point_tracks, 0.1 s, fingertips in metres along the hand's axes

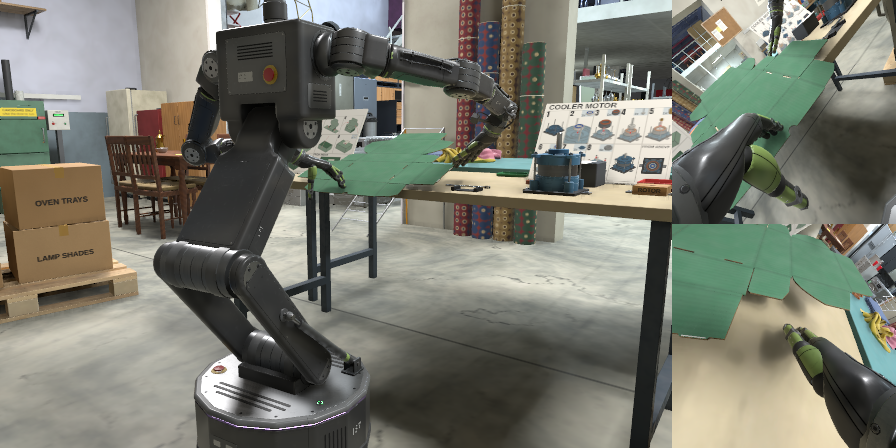R 467 -174 1728, 5 99 14, -49 -10 87, 29, tips 56 104 74, 27 143 97, 5 154 102, -18 145 98, -40 123 85. L -30 -109 1702, 26 93 27, -90 34 -29, 96, tips 15 12 123, 21 -106 124, 4 -106 125, -12 -107 122, -28 -104 102. Base. Camera 968, -1 -98 -18
0: (475.0, 134.2, 1.712)
1: (480.8, 170.8, 1.707)
2: (470.1, 170.6, 1.750)
3 thumb: (0.056, 0.104, 0.074)
4 index: (0.027, 0.143, 0.097)
5 middle: (0.005, 0.154, 0.102)
6 ring: (-0.018, 0.145, 0.098)
7 little: (-0.040, 0.123, 0.085)
10: (315.7, 154.6, 1.670)
11: (309.6, 195.6, 1.685)
12: (341.5, 184.2, 1.719)
13 thumb: (0.015, 0.012, 0.123)
14 index: (0.021, -0.106, 0.124)
15 middle: (0.004, -0.106, 0.125)
16 ring: (-0.012, -0.107, 0.122)
17 little: (-0.028, -0.104, 0.102)
base: (0.000, 0.000, 0.000)

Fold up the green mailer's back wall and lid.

0: (471.4, 142.6, 1.724)
1: (476.2, 179.2, 1.724)
2: (465.7, 178.3, 1.766)
5 middle: (0.005, 0.153, 0.101)
7 little: (-0.040, 0.123, 0.086)
10: (316.3, 155.7, 1.672)
11: (309.5, 196.5, 1.687)
12: (341.5, 185.8, 1.721)
17 little: (-0.029, -0.104, 0.102)
